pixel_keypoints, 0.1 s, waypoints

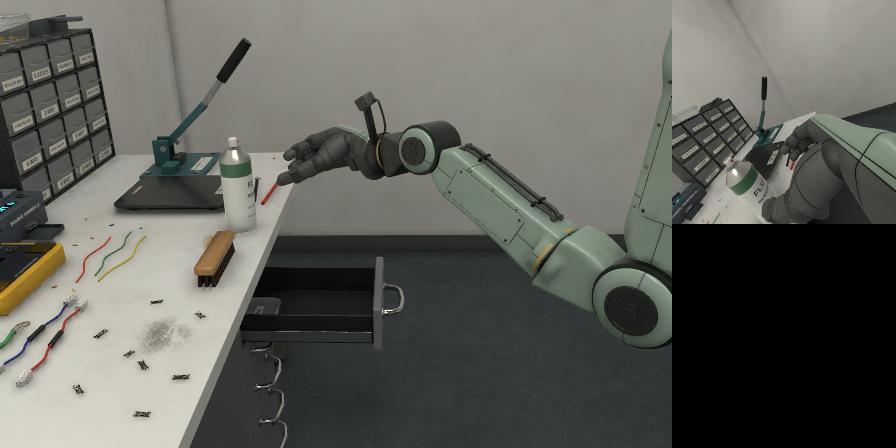R -75 -95 1043, -90 36 24, 6 -43 90, 74, tips 20 10 149, 27 102 150, 5 103 150, -16 103 145. Camera 709, -4 -92 -40

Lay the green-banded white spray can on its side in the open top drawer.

R519384495449436500458409496t500500500i500500500m500499500r500500500
